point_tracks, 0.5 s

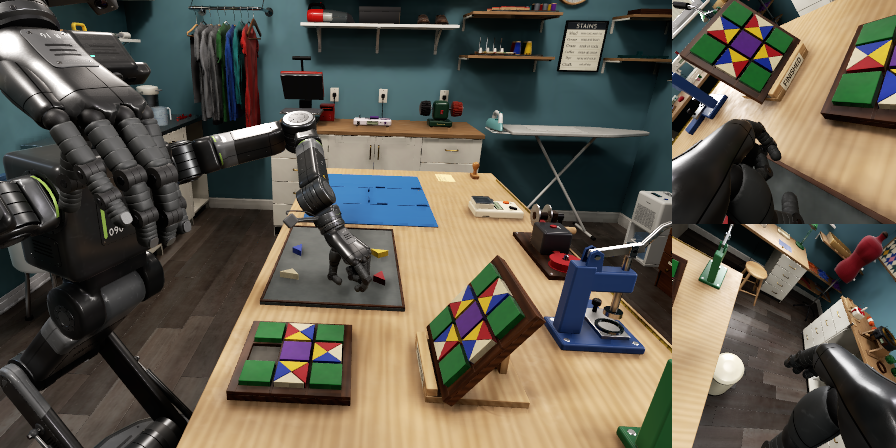R -177 -12 357, -2 93 36, 91 16 -38, 96, tips 15 -12 123, 21 106 124, 4 106 125, -13 107 122, -28 104 102. L 28 147 989, 2 94 33, -76 -20 62, 24, tips 17 -20 107, 17 -74 108, 6 -43 74, -10 -41 66, -22 -39 60. Camera 540, 2 -93 -36
0: (89.9, 50.1, 0.313)
1: (69.2, 198.6, 0.379)
2: (172.4, 220.4, 0.334)
3: (0.015, -0.012, 0.123)
4: (0.021, 0.106, 0.124)
5: (0.004, 0.106, 0.125)
6: (-0.013, 0.107, 0.122)
7: (-0.028, 0.104, 0.102)
10: (346.8, 238.5, 0.950)
11: (340.2, 285.3, 1.003)
12: (355.3, 290.9, 0.976)
13: (0.017, -0.020, 0.107)
14: (0.017, -0.074, 0.108)
15: (0.006, -0.043, 0.074)
16: (-0.010, -0.041, 0.066)
17: (-0.022, -0.039, 0.060)

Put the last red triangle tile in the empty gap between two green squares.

0: (90.2, 50.6, 0.313)
1: (69.4, 199.0, 0.379)
2: (172.6, 220.7, 0.335)
10: (374.1, 224.6, 1.029)
11: (365.2, 270.2, 1.075)
12: (383.3, 270.3, 1.071)
13: (0.016, -0.020, 0.107)
14: (0.017, -0.073, 0.107)
17: (-0.022, -0.039, 0.059)
